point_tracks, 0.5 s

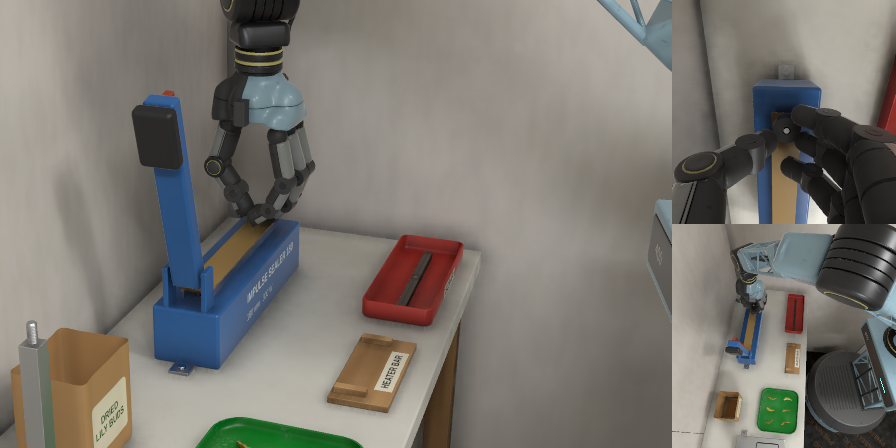R -101 -28 1397, -3 93 37, 95 14 -26, 16, tips 0 -18 175, 30 16 177, 0 21 179, -30 8 175. Base. Camera 1428, 3 -93 -37
0: (257.4, 112.4, 1.352)
1: (243.9, 199.7, 1.402)
2: (270.1, 203.5, 1.392)
3: (0.000, -0.018, 0.175)
4: (0.030, 0.016, 0.177)
5: (0.000, 0.021, 0.179)
6: (-0.030, 0.008, 0.175)
base: (0.000, 0.000, 0.000)

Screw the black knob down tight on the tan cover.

0: (257.2, 111.5, 1.355)
1: (250.6, 198.9, 1.405)
2: (263.1, 202.2, 1.395)
3: (0.000, -0.004, 0.169)
4: (0.030, 0.008, 0.174)
5: (0.000, 0.007, 0.174)
6: (-0.030, 0.009, 0.175)
